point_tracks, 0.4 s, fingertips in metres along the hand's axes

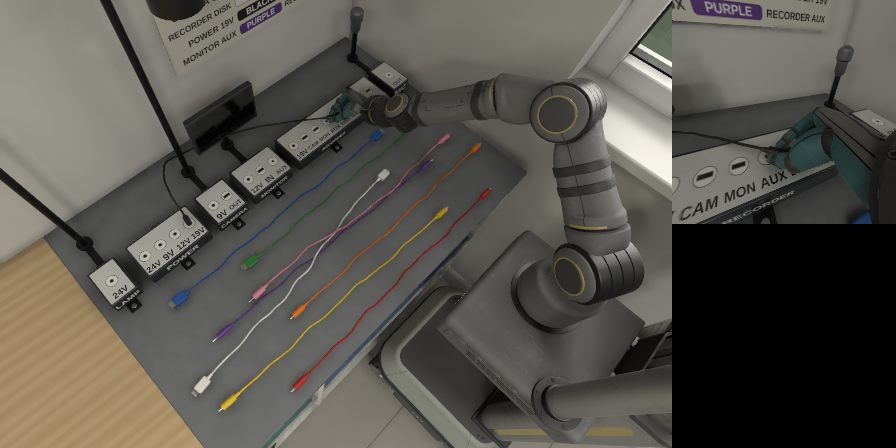R -7 -262 1028, -70 34 62, -4 -90 44, 3, tips 15 28 105, 13 51 106, 5 37 55. Base. Camera 1655, 5 -44 -90
0: (369.5, 87.9, 0.953)
1: (332.3, 118.5, 1.023)
2: (331.9, 111.0, 1.033)
3 thumb: (0.015, 0.028, 0.105)
4 index: (0.013, 0.051, 0.106)
5 middle: (0.005, 0.037, 0.055)
base: (0.000, 0.000, 0.000)

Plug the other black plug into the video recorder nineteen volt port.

0: (369.9, 82.7, 0.943)
1: (332.5, 116.0, 1.010)
2: (331.8, 105.9, 1.024)
3 thumb: (0.015, 0.021, 0.105)
4 index: (0.013, 0.057, 0.106)
